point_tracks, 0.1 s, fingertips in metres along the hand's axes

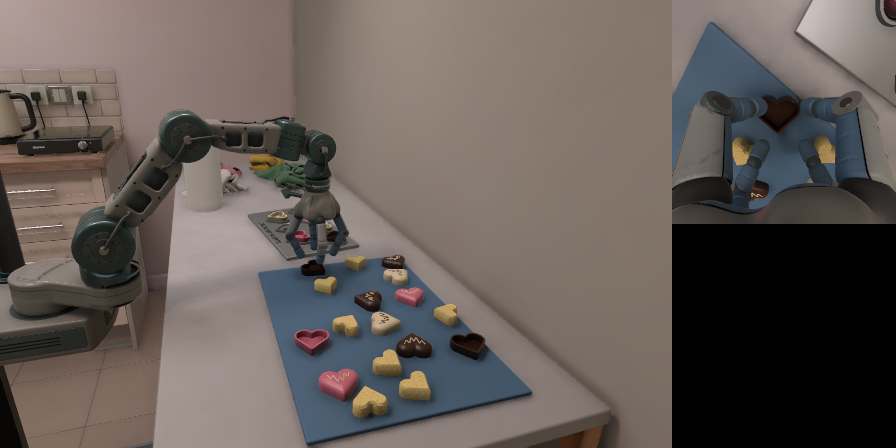R -47 67 1104, -2 93 36, 98 -6 21, 61, tips 0 -40 158, 40 0 158, 0 40 158, -40 0 157. Base. Camera 517, 1 -94 -35
0: (316.3, 204.0, 1.061)
1: (300.1, 250.8, 1.095)
2: (332.1, 248.4, 1.112)
3 thumb: (0.000, -0.040, 0.158)
4 index: (0.040, 0.000, 0.158)
5 middle: (0.000, 0.040, 0.158)
6 ring: (-0.040, 0.000, 0.157)
base: (0.000, 0.000, 0.000)

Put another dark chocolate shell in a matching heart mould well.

0: (314.3, 205.3, 1.062)
1: (298.3, 252.2, 1.095)
2: (330.5, 249.7, 1.112)
